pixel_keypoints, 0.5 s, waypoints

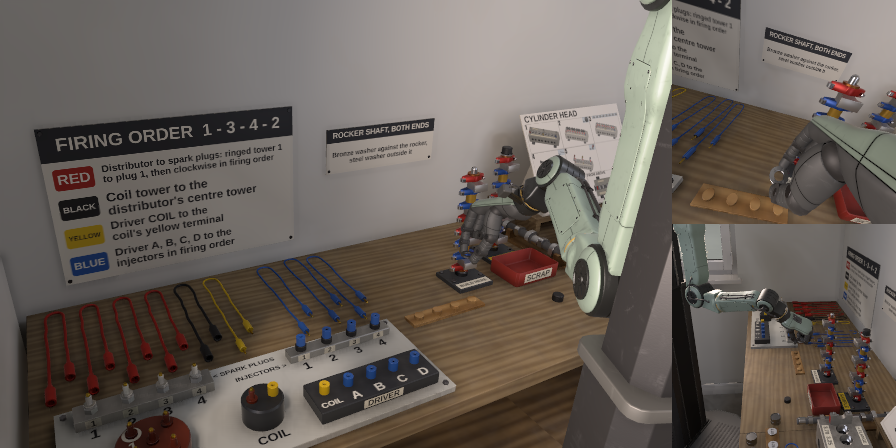R 299 61 1233, -35 89 31, -28 -41 87, 13, tips 20 33 149, 21 76 150, 8 53 79, -13 49 71. Base. Camera 1501, 2 -91 -41

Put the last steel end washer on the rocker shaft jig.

R651388465630468470626462461t501512497i502489497m500500497r500502497 B500500500
